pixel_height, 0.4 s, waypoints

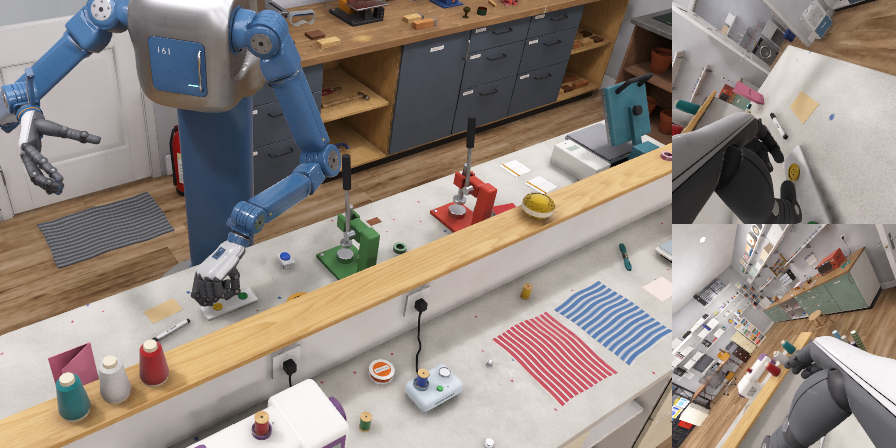R -599 967 1458, 93 26 -27, -32 17 -93, 136, tips 21 -16 175, 30 148 177, 6 149 178, -18 150 173, -40 147 146. L -254 1454 1454, 14 95 -29, 80 6 60, 19, tips 24 -38 155, 24 -95 157, 9 -62 105, -14 -57 94, -30 -56 84. Camera 1486, 4 61 79, 100 -7 0

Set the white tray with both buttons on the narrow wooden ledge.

R074158519500500500500t500500500 L221298042504448510501t500500500i500500500m500500500r499500500l501501499
